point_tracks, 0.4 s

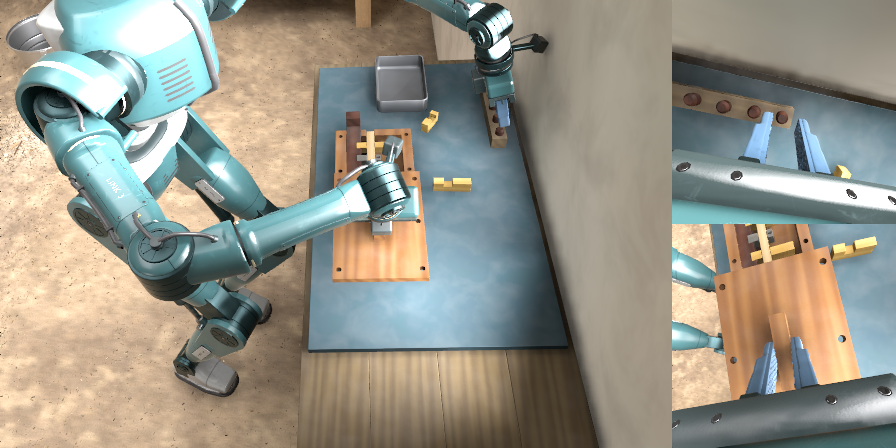R 72 -15 1083, 4 16 99, 100 -2 -3, 17. L 328 -217 1278, 29 61 74, -1 77 -64, 27. Base. Camera 1756, -5 -63 -77
0: (380.1, 200.7, 0.964)
1: (366.6, 214.5, 1.083)
2: (389.0, 214.1, 1.082)
10: (494.6, 65.2, 1.190)
11: (503.2, 121.2, 1.263)
12: (499.6, 105.4, 1.293)
base: (0.000, 0.000, 0.000)

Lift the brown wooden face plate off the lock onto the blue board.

0: (382.3, 267.9, 0.940)
1: (371.5, 274.6, 1.059)
2: (388.0, 274.3, 1.058)
10: (495.4, 61.2, 1.183)
11: (503.9, 117.8, 1.256)
12: (500.2, 101.9, 1.286)
